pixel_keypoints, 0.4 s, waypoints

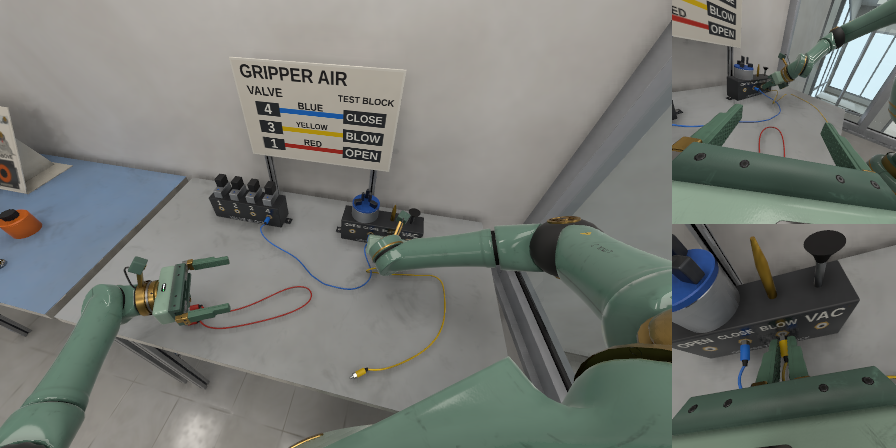R 153 52 779, 18 -7 98, 97 16 -17, 12. L -241 127 576, 96 -15 24, 28 70 -66, 110. Base. Camera 654, 0 -69 -72

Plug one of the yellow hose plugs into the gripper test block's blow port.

R552529513548519510555521512 L325605502 B500500500
